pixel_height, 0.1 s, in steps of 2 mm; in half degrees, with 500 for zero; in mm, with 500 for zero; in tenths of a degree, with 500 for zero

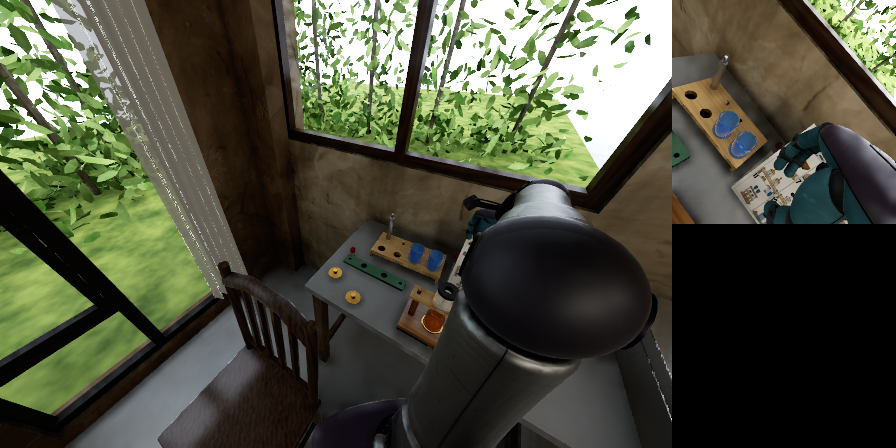R 393 429 468, 0 100 -1, 24 1 97, 33, tips 15 23 124, 23 70 125, 7 70 125, -10 40 66, -21 39 60. Base. Camera 1529, 0 62 79, 100 0 0

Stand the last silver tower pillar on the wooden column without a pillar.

R453228546501500500499t500500500i500500500r500500500l500500500 B500500500
